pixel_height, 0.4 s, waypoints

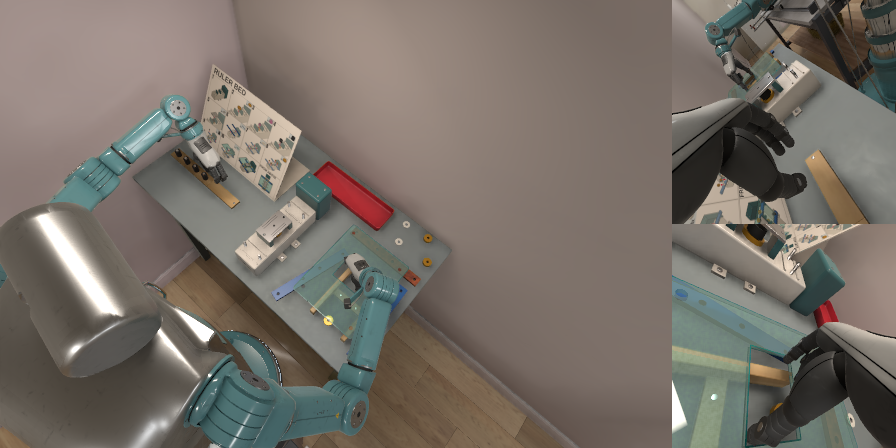R 125 1074 357, 0 100 1, -32 -1 95, 60, tips 15 -6 124, 15 94 126, 6 44 74. L -311 984 644, 0 100 0, -75 0 66, 34, tips 15 -22 124, 24 -72 125, 6 -72 125. Base. Camera 1120, 6 90 44, 100 -7 0

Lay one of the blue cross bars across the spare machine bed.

R351274044500499500520t500487495i500514496m500500499 L212173136500500500501t500500500i500500499m500500500 B500500500
